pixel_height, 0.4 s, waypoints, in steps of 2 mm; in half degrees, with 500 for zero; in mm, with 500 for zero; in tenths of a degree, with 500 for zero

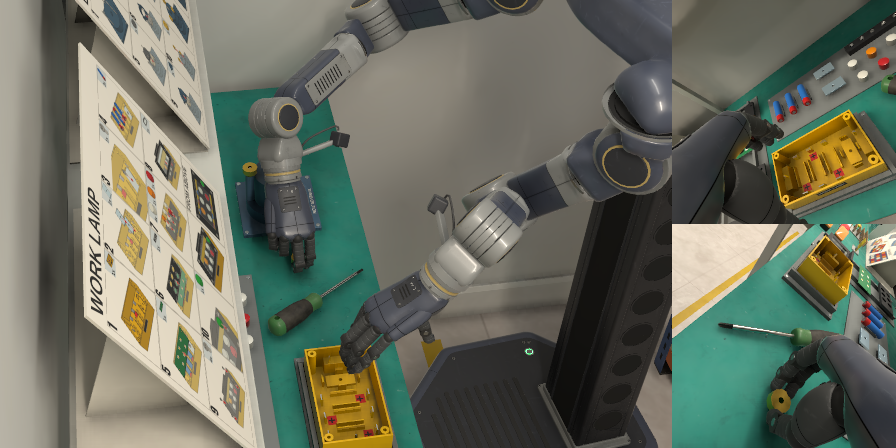R -22 1350 1287, 0 100 0, 24 0 -97, 17, tips 15 31 124, 24 62 125, 6 62 124, -10 43 56, -22 42 51. L 109 1207 985, 0 100 0, 96 0 27, 96, tips 15 12 123, 21 -106 124, 4 -106 125, -13 -107 122, -28 -104 102. Base. Camera 2146, 2 70 71, 100 -3 0

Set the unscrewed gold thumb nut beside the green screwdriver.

R298255398500501500499t500498500i500501500m500501500r500500500l500500500 L387343470 B500500500
